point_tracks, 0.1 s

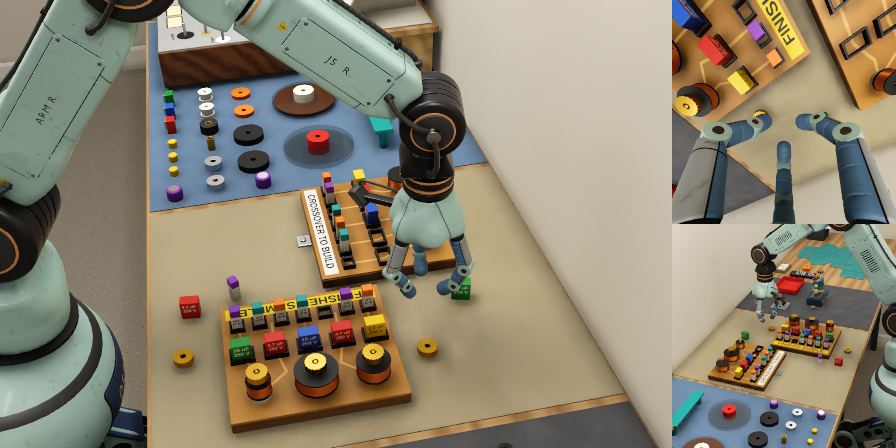R 115 73 1048, 4 77 63, 81 -40 43, 33, tips 0 -24 146, 21 12 146, -21 12 146. Base. Camera 809, -5 -78 -63
0: (426.4, 206.5, 0.972)
1: (408.1, 287.6, 1.037)
2: (439.0, 270.3, 1.059)
3: (0.000, -0.024, 0.146)
4: (0.021, 0.012, 0.146)
5: (-0.021, 0.012, 0.146)
base: (0.000, 0.000, 0.000)

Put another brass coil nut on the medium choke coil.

0: (428.9, 230.6, 0.952)
1: (412.5, 314.1, 1.013)
2: (439.5, 292.6, 1.041)
4: (0.021, 0.012, 0.147)
5: (-0.021, 0.013, 0.146)
